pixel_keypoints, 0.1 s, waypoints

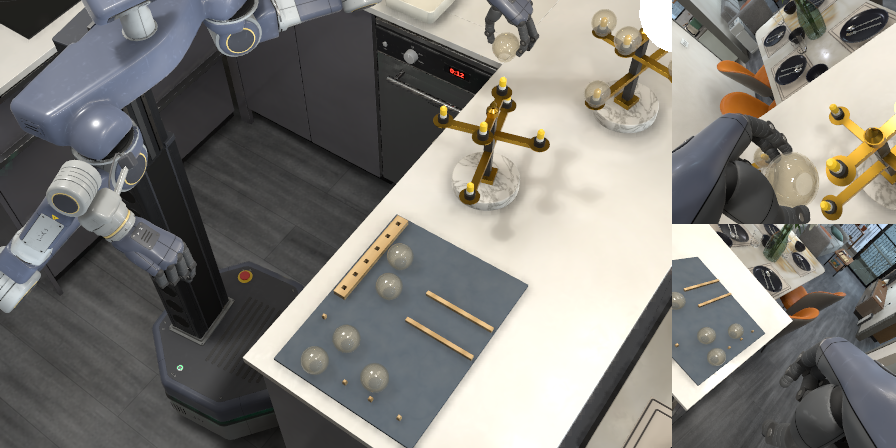R -280 83 1464, 7 59 80, 93 24 -26, 24, tips 15 20 125, 15 74 126, 6 44 75, -10 40 66, -21 40 59. L 367 -387 1824, 7 59 80, -84 -40 37, 54, tips 15 -11 124, 24 -80 125, 7 -80 125, -10 -42 56, -22 -42 51. Base. Camera 1614, -8 -59 -80

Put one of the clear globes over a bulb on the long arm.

R321510500t501501500i499500500m500500500r500499500l500500500 L680173528662231525688243528t501485498i499507499m500508498r500500500l501502501 B500500500
